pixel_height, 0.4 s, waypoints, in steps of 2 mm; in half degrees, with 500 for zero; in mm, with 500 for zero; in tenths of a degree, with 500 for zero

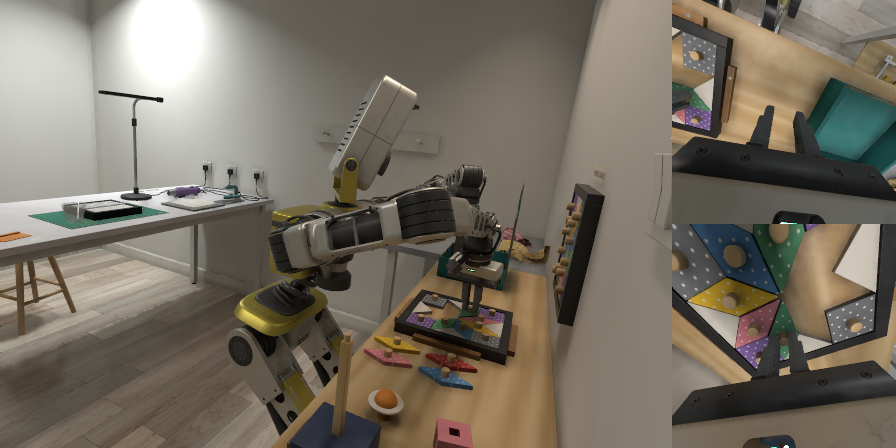R 358 375 869, 11 98 14, -78 0 62, 13. L 375 293 1069, 0 100 0, 34 0 94, 28. Base. Camera 1214, 2 23 97, 100 -9 0

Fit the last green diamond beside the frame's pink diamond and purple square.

R469306419500500500515 L457248461 B500500500
